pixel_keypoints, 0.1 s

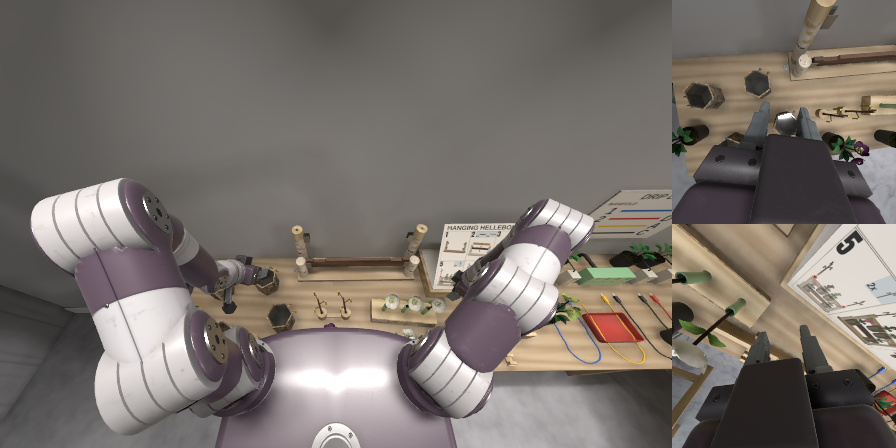R 444 253 838, -1 55 84, 68 -61 41, 44. L -251 148 712, 13 16 98, 97 20 -16, 40. Base. Head 0 52. Camera 1804, 0 -62 -79

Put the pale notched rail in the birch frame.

R639592499620619495625597500 L399571500 B500500500
